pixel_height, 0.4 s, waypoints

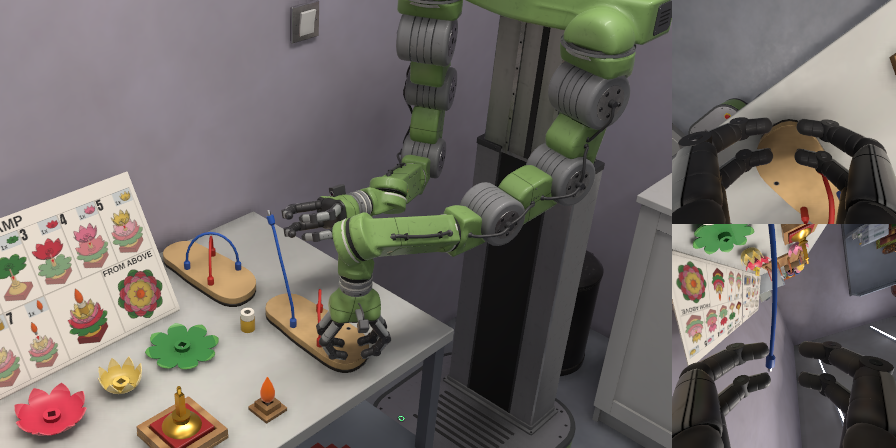R -54 912 1468, -75 -7 -65, 64 -32 -70, 29, tips 18 -22 131, 18 23 131, -18 23 131, -18 -23 131. L 63 1085 1308, 0 100 0, -99 0 -14, 23, tips 18 20 130, 18 -20 130, -18 -19 130, -18 20 130. Base. Camera 1133, 2 52 85, 100 -3 0

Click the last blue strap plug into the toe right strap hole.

R279229214489497491500i500501500m500500500r500500500 L355356033500496500500i500500500m500500500r500500500 B500500500
